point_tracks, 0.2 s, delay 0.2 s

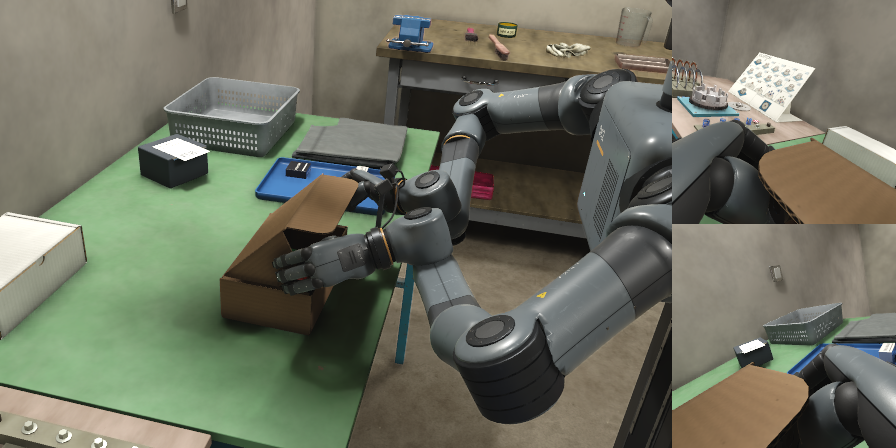R -20 -34 1226, -85 46 24, -12 -63 77, 2, tips 17 35 124, 24 56 125, 6 50 123, -13 47 120. L -76 66 1038, -73 23 64, 61 -21 77, 0, tips 17 -41 123, 25 -60 125, 6 -55 123, -13 -56 120. Base. Camera 1548, 5 -87 -49
0: (380.3, 173.8, 1.198)
1: (325.1, 208.3, 1.218)
2: (323.7, 201.1, 1.235)
3: (0.017, 0.035, 0.124)
4: (0.024, 0.056, 0.125)
5: (0.006, 0.050, 0.123)
6: (-0.013, 0.047, 0.120)
10: (342.9, 249.2, 0.961)
11: (290.9, 262.8, 1.046)
12: (282.5, 266.1, 1.031)
13: (0.017, -0.041, 0.123)
14: (0.025, -0.060, 0.125)
15: (0.006, -0.055, 0.123)
16: (-0.013, -0.056, 0.120)
base: (0.000, 0.000, 0.000)

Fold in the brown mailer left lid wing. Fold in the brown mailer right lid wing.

0: (395.3, 173.1, 1.191)
1: (340.7, 212.0, 1.203)
2: (337.5, 198.0, 1.236)
3: (0.017, 0.023, 0.124)
4: (0.025, 0.070, 0.124)
5: (0.006, 0.063, 0.123)
6: (-0.014, 0.066, 0.121)
10: (341.5, 249.8, 0.962)
11: (290.0, 264.2, 1.047)
12: (281.6, 267.5, 1.032)
13: (0.017, -0.053, 0.119)
14: (0.024, -0.047, 0.121)
15: (0.006, -0.055, 0.124)
16: (-0.014, -0.056, 0.120)
base: (0.000, 0.000, 0.001)
